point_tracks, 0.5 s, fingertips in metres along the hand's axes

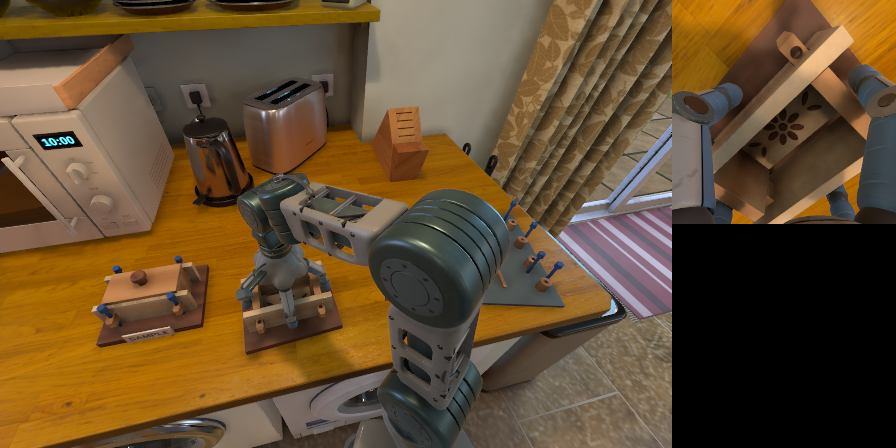R -109 155 645, 0 71 71, -27 -68 68, 124, tips 0 -66 162, 89 0 157, 0 77 160, -88 0 157. Base. Head 21 45. Camera 624, 0 -71 -71
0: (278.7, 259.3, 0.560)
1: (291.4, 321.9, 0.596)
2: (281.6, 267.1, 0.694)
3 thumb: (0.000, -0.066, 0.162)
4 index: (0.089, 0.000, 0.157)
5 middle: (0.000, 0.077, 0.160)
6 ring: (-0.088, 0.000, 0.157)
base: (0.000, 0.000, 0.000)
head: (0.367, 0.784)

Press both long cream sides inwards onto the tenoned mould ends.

0: (278.7, 259.2, 0.560)
1: (289.5, 311.2, 0.613)
2: (283.1, 275.4, 0.677)
3 thumb: (0.000, -0.033, 0.155)
4 index: (0.088, 0.000, 0.157)
5 middle: (0.000, 0.057, 0.160)
